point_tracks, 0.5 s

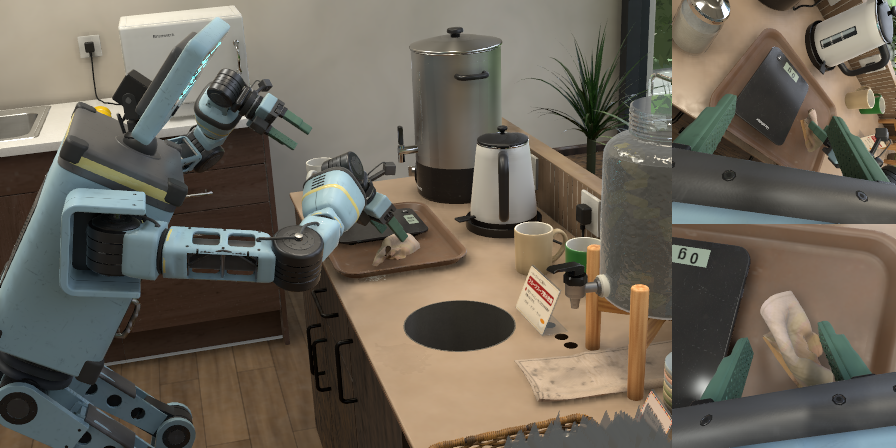R 125 16 2073, 53 61 58, 57 25 -78, 65. L -90 -211 2225, 82 54 19, 39 -30 -87, 90. Camera 1665, -8 -93 -35
0: (363.0, 196.6, 2.003)
1: (378.9, 225.5, 2.106)
2: (402.3, 235.1, 2.040)
10: (255.9, 108.0, 2.203)
11: (305.8, 126.9, 2.177)
12: (289.7, 144.2, 2.273)

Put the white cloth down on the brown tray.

0: (341.5, 164.0, 1.946)
1: (356.4, 194.6, 2.056)
2: (384.0, 205.3, 1.978)
10: (255.8, 107.9, 2.203)
11: (305.8, 126.9, 2.177)
12: (289.6, 144.2, 2.273)
